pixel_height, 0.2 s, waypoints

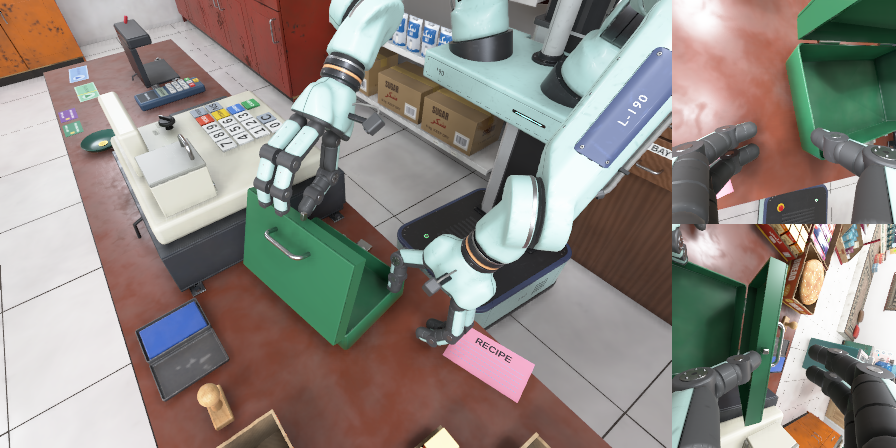R -83 373 412, -42 70 -57, -41 -71 -57, 60, tips 0 -41 177, 15 41 178, -15 41 178. L 102 576 352, -41 90 11, -57 -35 74, 66, tips 0 46 172, 15 -43 174, -15 -44 173. Camera 625, -4 72 69, 100 5 0

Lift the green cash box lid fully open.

R288202238500500500473t500520495i500484497m500484497 L411307045499500499499t500498500i500500500m500500500
